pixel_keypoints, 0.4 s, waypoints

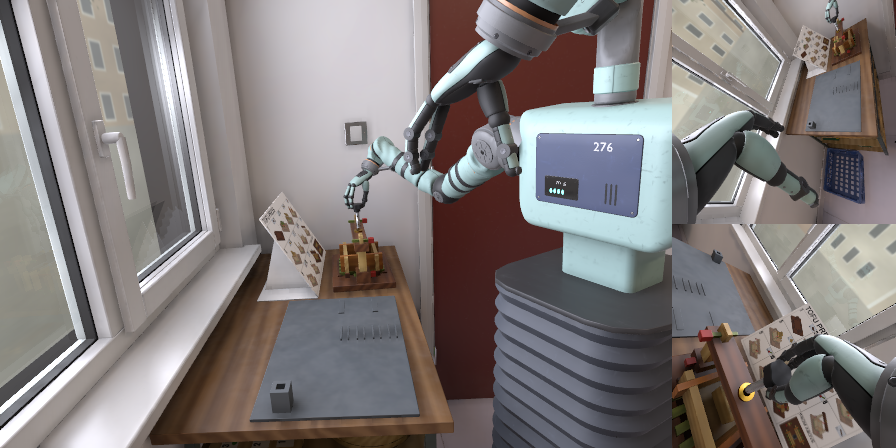R 75 -67 1385, 1 98 22, -89 11 -45, 35, tips 11 21 106, 20 69 107, 2 68 110. L 128 -60 417, 8 96 27, 71 13 -69, 81, tips 13 10 103, 18 -89 104, 3 -90 105. Base. Camera 557, -8 -96 -27

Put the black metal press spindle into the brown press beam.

R522418496526470497516472502t501510498i500495500m501495499 L625218500 B500500500
